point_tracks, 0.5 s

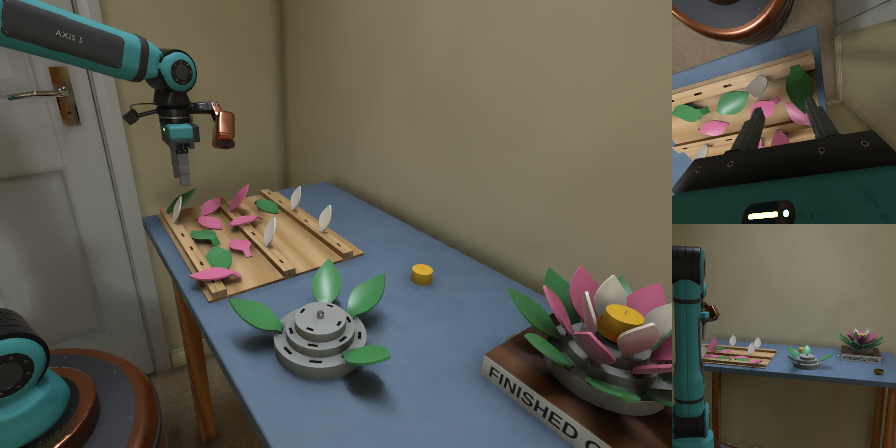R -349 -108 906, -4 92 40, -52 -36 78, 57. Camera 406, 2 -91 -42
0: (174.4, 121.4, 0.859)
1: (184.5, 180.1, 0.876)
2: (177.0, 171.0, 0.936)

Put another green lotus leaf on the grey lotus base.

0: (170.2, 118.9, 0.877)
1: (180.5, 176.4, 0.896)
2: (172.2, 167.5, 0.954)
